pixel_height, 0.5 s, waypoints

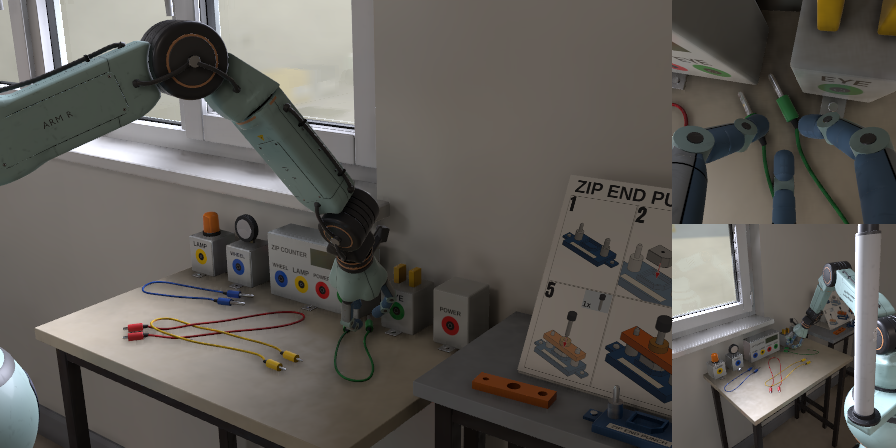R 28 606 1404, 8 84 54, 50 43 -75, 28, tips 0 -22 147, 19 11 147, -19 11 147. Base. Camera 653, -1 30 95, 100 3 0

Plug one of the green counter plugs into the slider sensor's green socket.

R366314031500498499500i500500500m500500500 B500500500
